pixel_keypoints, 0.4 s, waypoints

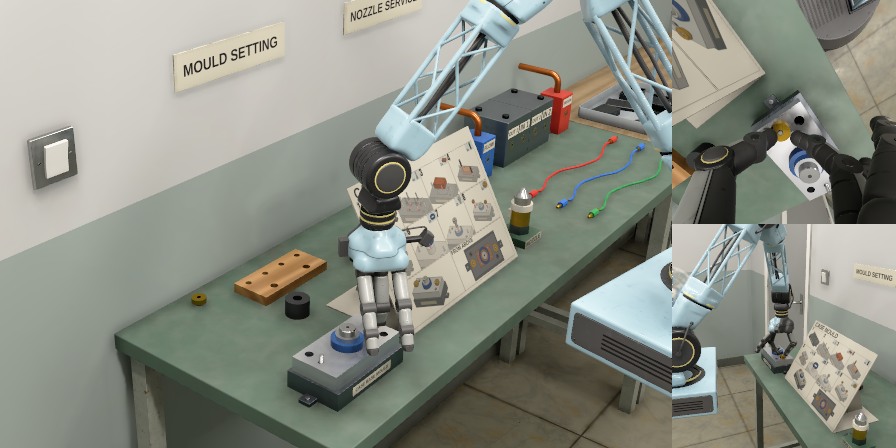R 64 154 1751, -3 89 46, 23 45 -86, 16, tips 0 -21 175, 30 113 166, 0 19 177, -30 114 166. Base. Camera 1023, 2 -89 -45

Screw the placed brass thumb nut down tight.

R538545504532622507540646498t500491501i500511491m500509501r500510492 B500500500
